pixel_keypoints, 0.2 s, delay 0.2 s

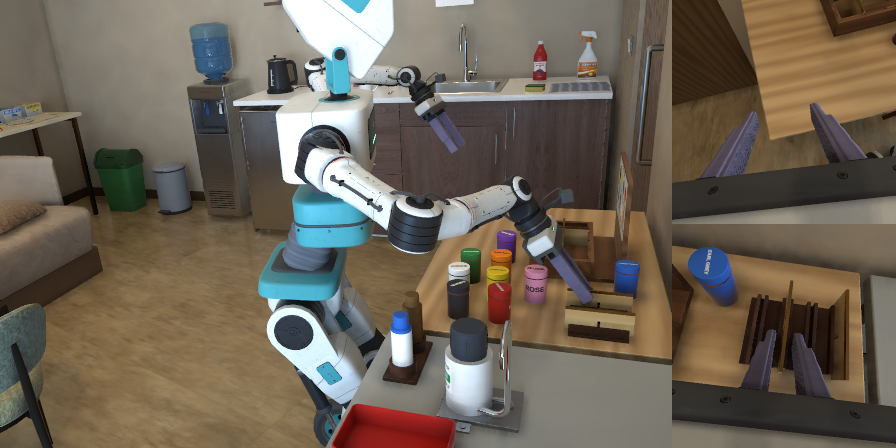R 518 142 1244, 61 79 6, -37 35 -86, 23. L 373 -243 1849, 58 82 2, -46 34 -82, 70. Base. Camera 1459, -8 -93 -35

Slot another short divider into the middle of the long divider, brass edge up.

R713533500747598492746604508 B500500500
